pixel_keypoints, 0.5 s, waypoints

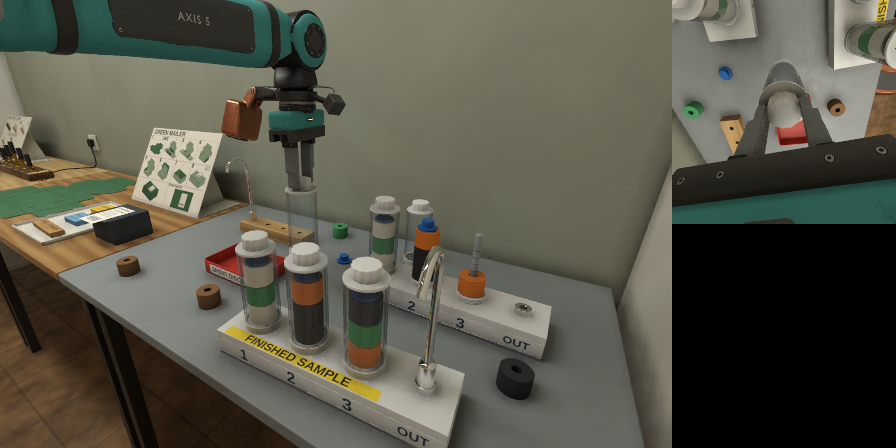R -65 -84 617, 1 93 37, -45 33 -83, 36. Camera 396, -1 -93 -37

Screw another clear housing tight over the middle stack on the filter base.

R513210393515331401510333402
